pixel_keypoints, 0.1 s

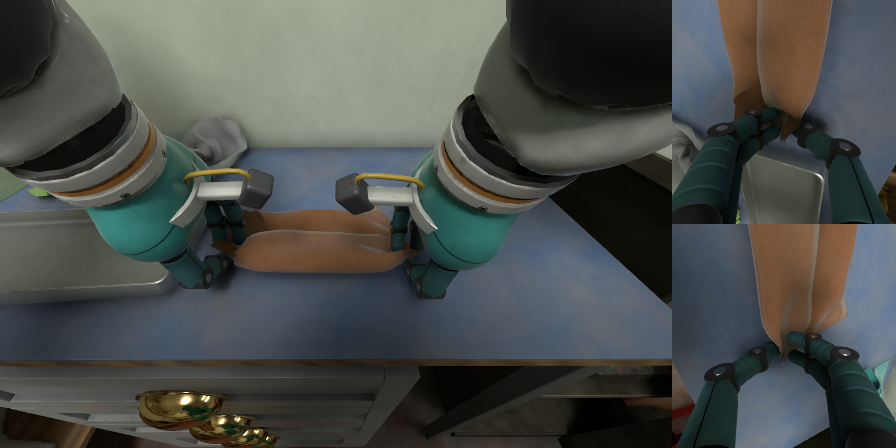R 83 32 267, 0 42 91, 0 -91 42, 9, tips 0 -14 145, 12 12 147, -12 12 147. L -127 26 273, 0 41 91, -1 91 -41, 7, tips 0 12 145, 12 -13 147, -12 -12 147. Base. Head 0 43. Camera 1049, 0 -73 -68

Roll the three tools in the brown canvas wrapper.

R624460500574557506572531493t500504500i500495500m500495500 L315450500387547506390522494t500495500i500506500m500505500
